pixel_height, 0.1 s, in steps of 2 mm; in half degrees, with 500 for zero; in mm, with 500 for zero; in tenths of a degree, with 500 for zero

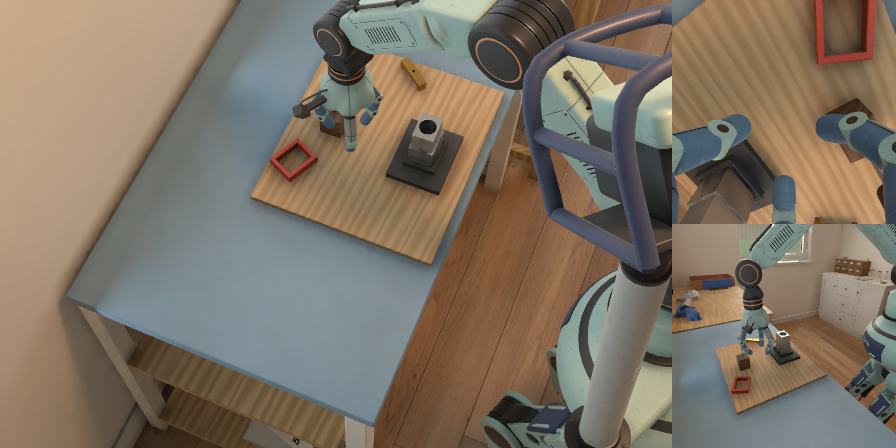R -7 1497 955, 1 100 -6, -9 6 99, 52, tips 0 -34 147, 29 17 147, -29 17 147. Base. Camera 2392, -2 89 46, 100 2 0

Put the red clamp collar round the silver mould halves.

R327133440503540499514t500493500i506504500m494504500
